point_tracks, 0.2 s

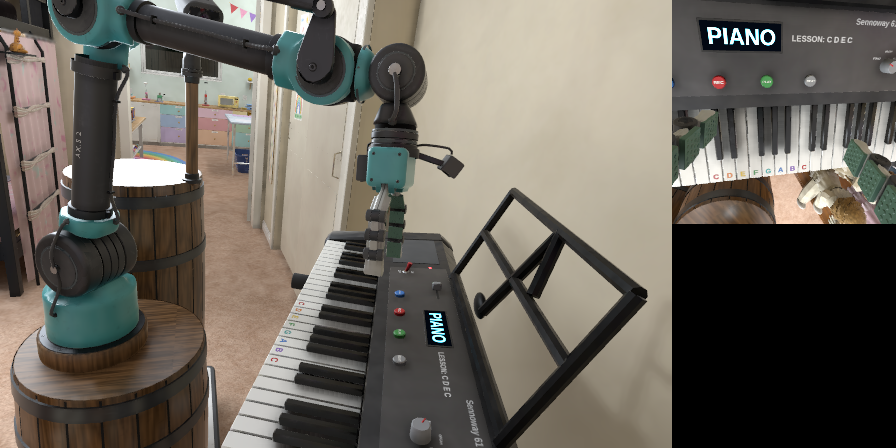R 69 58 570, -6 99 13, -34 10 -94, 116. Camera 1303, 11 -94 -31
0: (390.2, 179.0, 0.555)
1: (393.2, 255.7, 0.634)
2: (371.5, 274.5, 0.507)

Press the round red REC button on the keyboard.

0: (399.3, 202.9, 0.569)
1: (398.5, 275.2, 0.648)
2: (390.5, 298.9, 0.517)
